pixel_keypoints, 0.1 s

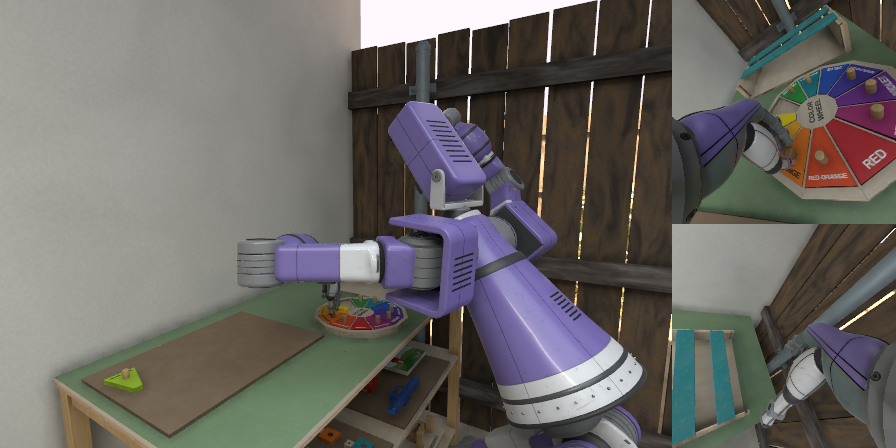R 350 -176 1405, 2 99 14, -21 -14 97, 96, tips 15 -12 123, 21 106 124, 4 106 125, -13 107 122. L -10 256 1139, 2 98 18, -22 18 -96, 14, tips 15 -31 125, 24 -59 125, 6 -60 125, -10 -41 63. Base. Camera 469, -2 -99 -14

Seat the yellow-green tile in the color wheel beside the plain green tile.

R592381500t500500500i500500500m500500500r500500500 L488557486488620476491609495t500512500i500486500m500487500r500501502 B500500500
